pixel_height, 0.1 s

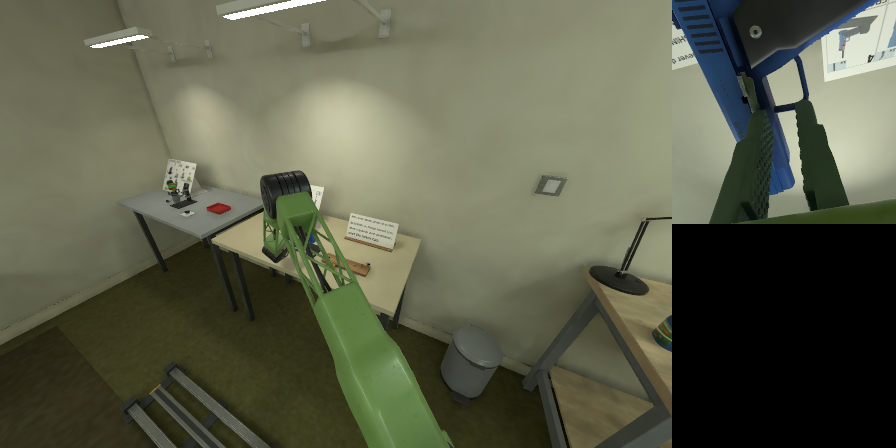R -165 610 1052, 48 0 88, -88 0 48, 19. Base. Head -14 29. Camera 761, 0 49 87, 100 0 0

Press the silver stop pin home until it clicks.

R305226151500499500501 B500500500 E500500
